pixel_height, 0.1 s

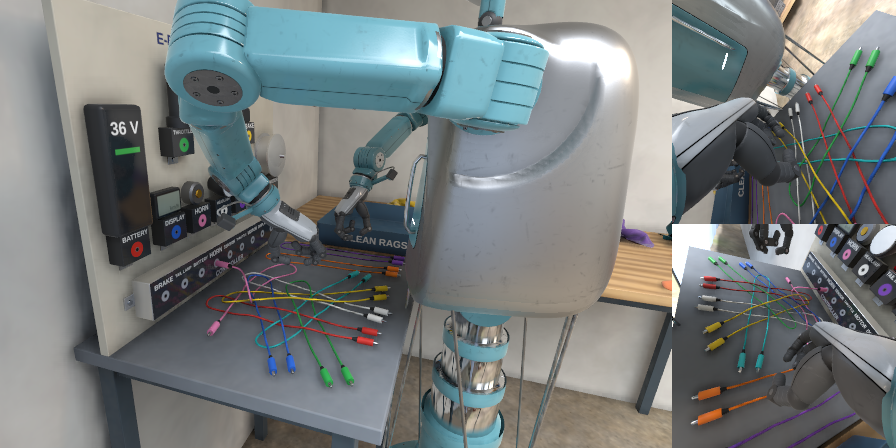R 68 342 956, 27 95 -16, -85 16 -51, 12, tips 17 28 106, 18 66 108, 6 43 74. L -64 308 699, 0 96 29, -100 0 0, 13, tips 17 -27 107, 18 -66 108, 6 -44 74. Base. Camera 429, 1 30 95, 100 -4 0

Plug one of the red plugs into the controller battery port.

R356238086500500500501t500500500i500500500m500500501 L305268118501520499499t500500500i500500500m500500500 B500500500
